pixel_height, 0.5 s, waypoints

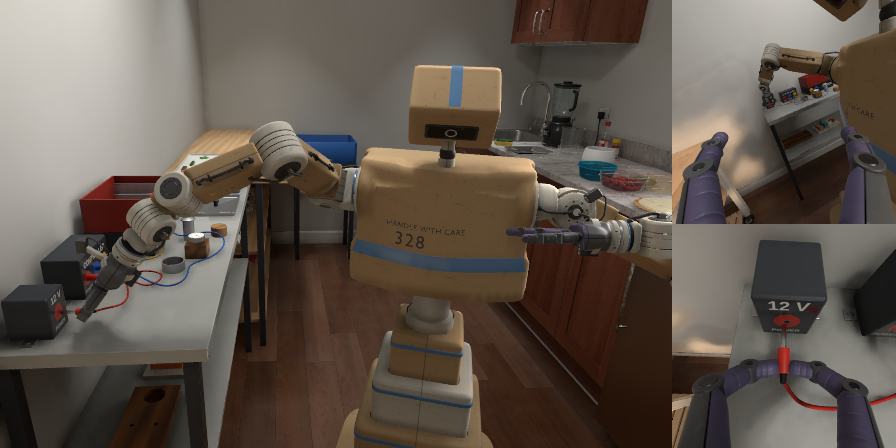R -472 488 810, -60 80 -6, -11 0 99, 8, tips 0 -13 130, 0 12 131. L 356 310 832, -98 7 17, 18 27 95, 126, tips 0 75 146, 0 -74 147. Base. Camera 525, 1 34 94, 100 -3 0

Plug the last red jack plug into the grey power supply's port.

R080312036500500500492t500523481i500465466 L520234215 B500500500
